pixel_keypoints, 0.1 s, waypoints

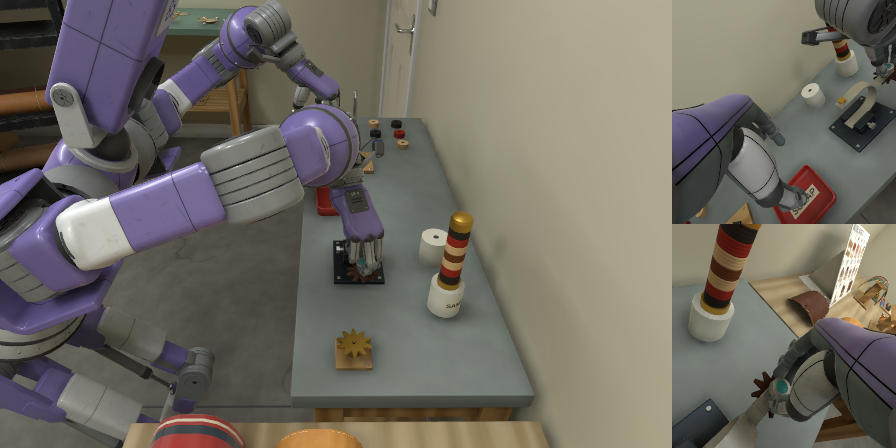R 48 65 822, -2 81 59, 36 55 -75, 20, tips 15 29 124, 23 64 125, 6 64 125, -10 40 66. L -35 -196 964, -2 81 59, -97 -16 18, 38, tips 15 -10 125, 15 -83 125, 6 -43 75, -10 -40 66. Base. Camera 629, 2 -81 -59

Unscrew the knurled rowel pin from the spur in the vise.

R531468500521551485533554515t501512496i499496498m499493497r500500495 L482273499468356500497362499t500500500i500500500m500500500r500500500 B500500500
